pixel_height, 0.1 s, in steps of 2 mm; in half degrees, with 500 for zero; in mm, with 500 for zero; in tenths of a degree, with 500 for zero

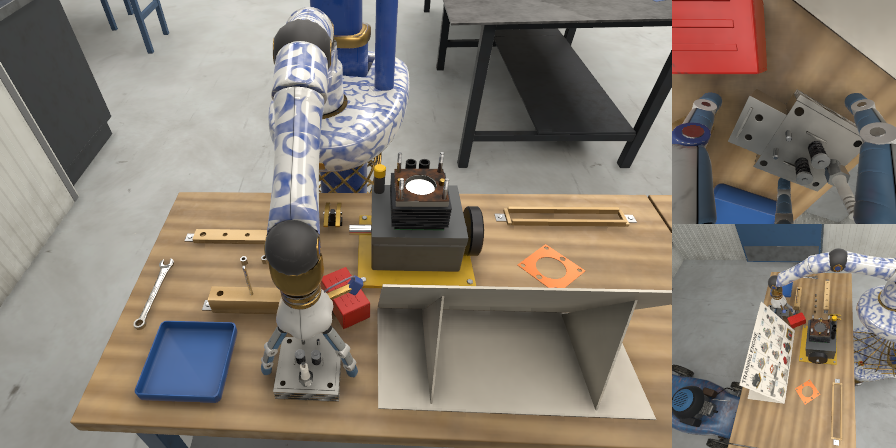R -72 686 400, 2 100 0, -6 0 -100, 142, tips 0 -83 147, 70 41 146, -71 41 146. Base. Camera 1450, -3 70 71, 100 4 0

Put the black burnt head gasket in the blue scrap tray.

R309338394t500500500i500500500m500500500 B500500500
